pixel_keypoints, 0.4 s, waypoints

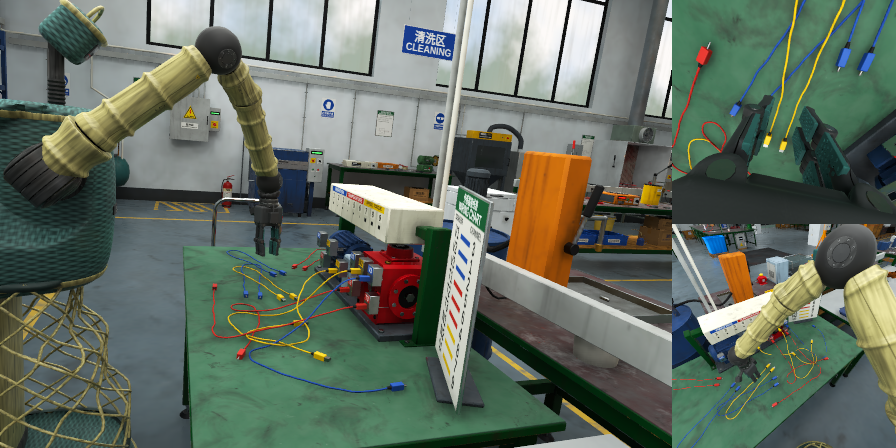R -232 86 1602, -5 99 10, 83 -2 56, 36. Base. Camera 533, 10 -98 -18

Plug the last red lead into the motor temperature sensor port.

R438486570428534575444535563 B500500500
